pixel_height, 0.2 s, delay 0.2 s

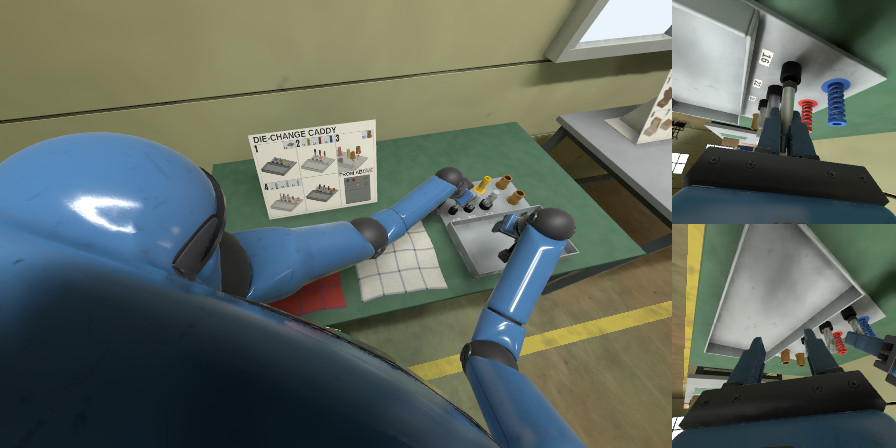R 516 626 365, 28 86 42, -84 1 54, 56. L 450 672 532, 60 74 30, -45 0 89, 15. Base. Camera 760, 0 84 54, 100 0 0

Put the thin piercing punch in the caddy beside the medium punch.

R507232134 L461200077501500499485 B500500500
